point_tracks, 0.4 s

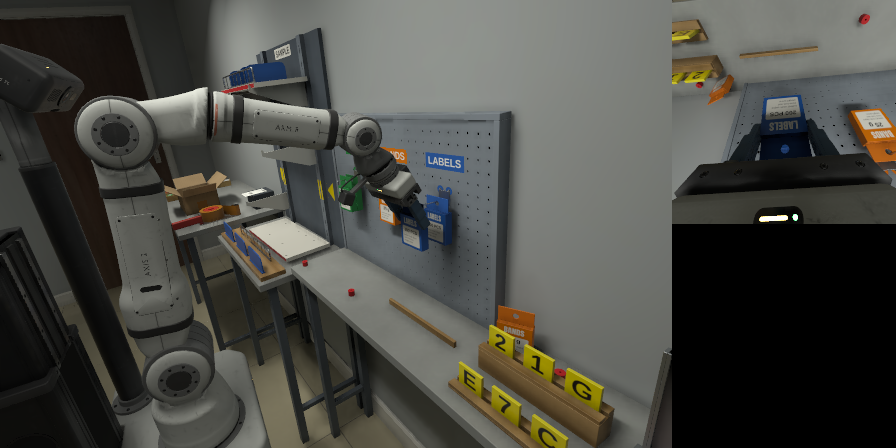R 159 -12 771, 54 66 52, -49 -25 83, 63. Base. Camera 543, -13 -93 -35
0: (383.8, 175.7, 0.709)
1: (424.4, 222.2, 0.737)
2: (398.1, 212.9, 0.806)
base: (0.000, 0.000, 0.000)

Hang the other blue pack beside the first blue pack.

0: (385.7, 174.7, 0.712)
1: (425.8, 220.9, 0.740)
2: (400.3, 212.1, 0.807)
